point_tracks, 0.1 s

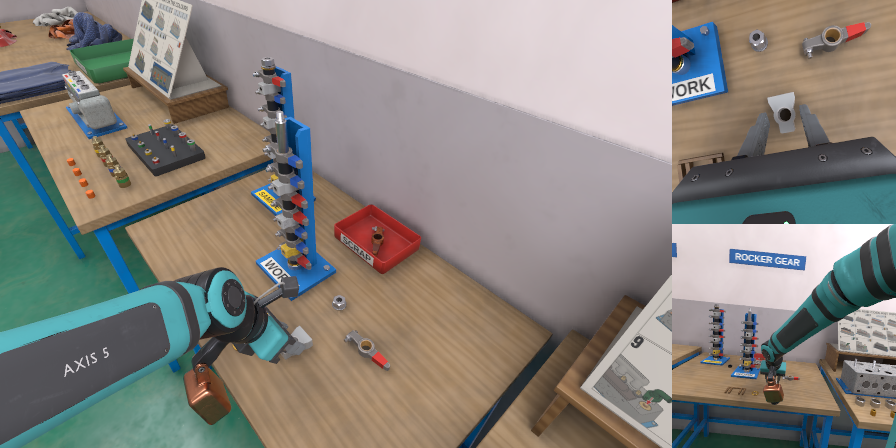R -84 203 672, 39 44 81, 65 50 -58, 43. Base. Camera 633, 0 -76 -65
0: (249.9, 321.5, 0.575)
1: (278.2, 325.3, 0.690)
2: (298.6, 349.1, 0.654)
base: (0.000, 0.000, 0.000)

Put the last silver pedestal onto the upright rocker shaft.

0: (252.7, 327.9, 0.588)
1: (279.5, 331.3, 0.703)
2: (299.6, 354.9, 0.666)
